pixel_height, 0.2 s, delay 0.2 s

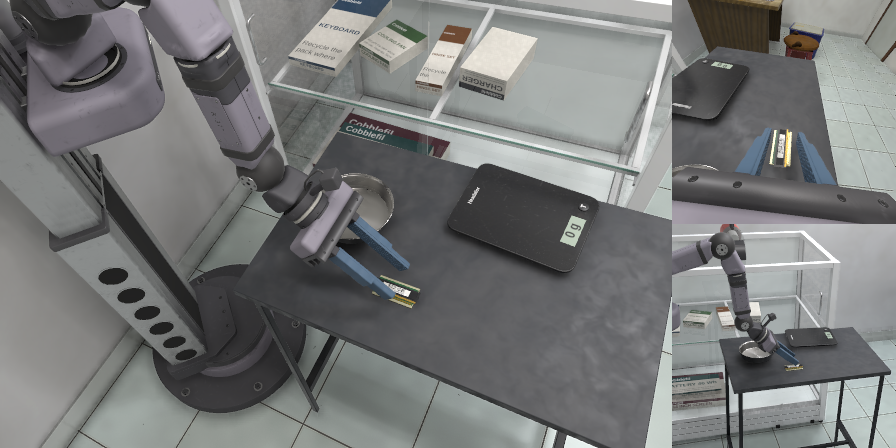R -5 742 429, 66 67 -35, -47 0 -88, 46. Camera 787, -10 80 59, 99 13 0

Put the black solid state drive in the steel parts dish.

R392277043500501500500
